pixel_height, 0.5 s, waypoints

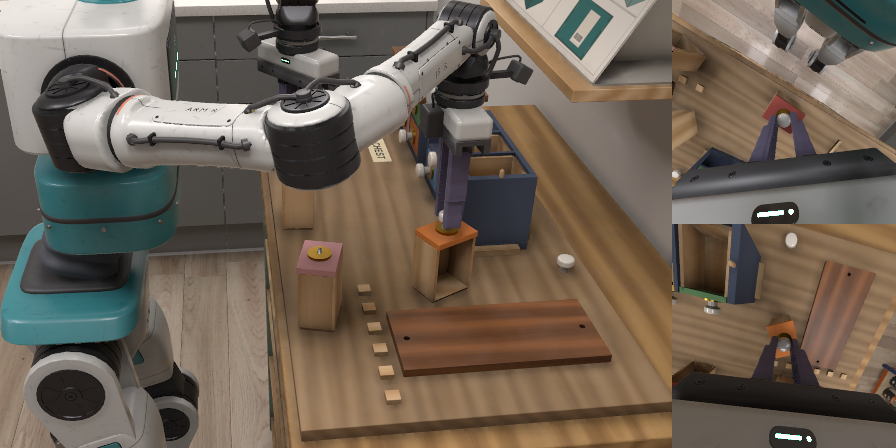R 163 579 1006, 0 100 0, 20 0 -98, 24. L -50 579 1199, 0 100 0, -72 0 69, 24. Base. Camera 724, 1 51 86, 100 -2 0

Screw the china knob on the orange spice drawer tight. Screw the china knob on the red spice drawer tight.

R447218135500548500476 L297154135500550500476 B500500500
